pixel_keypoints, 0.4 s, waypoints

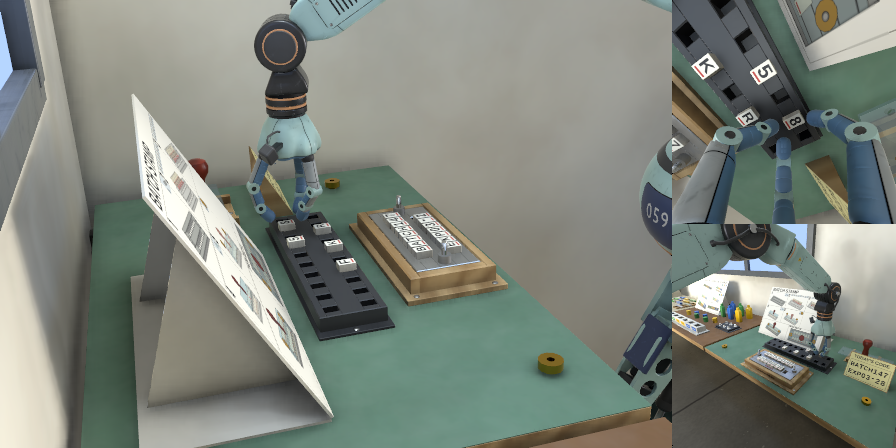R -63 -23 1203, 5 92 38, -70 -23 67, 30, tips 0 -15 147, 33 19 147, -14 8 147. Base. Camera 1307, -5 -92 -38

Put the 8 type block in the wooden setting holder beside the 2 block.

R452376505470494503446482506i500500500m500500500
